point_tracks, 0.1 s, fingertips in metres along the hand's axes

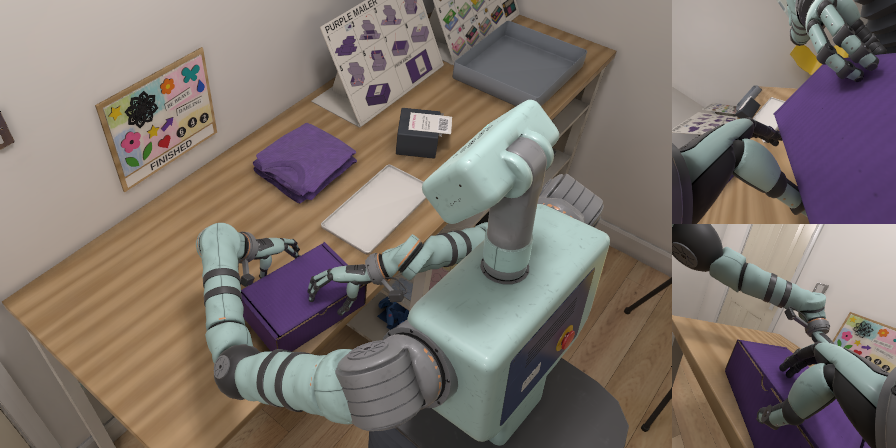R -18 164 1341, -46 78 43, -88 -46 -10, 54, tips 13 7 105, 18 73 105, 3 73 106. L -123 97 1433, 16 61 77, -75 58 -31, 81, tips 13 11 103, 18 -88 105, 4 -89 105. Base. Camera 1974, 0 -68 -73
0: (353.5, 258.5, 1.290)
1: (342.0, 310.3, 1.345)
2: (310.6, 294.4, 1.338)
3 thumb: (0.013, 0.007, 0.105)
4 index: (0.018, 0.073, 0.105)
5 middle: (0.003, 0.073, 0.106)
10: (266.3, 234.4, 1.340)
11: (261.3, 280.7, 1.417)
12: (296.8, 253.4, 1.449)
13 thumb: (0.013, 0.011, 0.103)
14 index: (0.018, -0.088, 0.105)
15 middle: (0.004, -0.089, 0.105)
base: (0.000, 0.000, 0.000)

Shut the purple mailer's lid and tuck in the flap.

0: (354.5, 263.0, 1.299)
1: (341.8, 313.7, 1.355)
2: (311.1, 298.1, 1.345)
3 thumb: (0.012, 0.007, 0.105)
4 index: (0.018, 0.072, 0.105)
5 middle: (0.002, 0.070, 0.106)
10: (266.2, 234.5, 1.340)
11: (261.2, 280.8, 1.418)
12: (296.7, 253.4, 1.449)
13 thumb: (0.014, 0.011, 0.103)
14 index: (0.018, -0.090, 0.105)
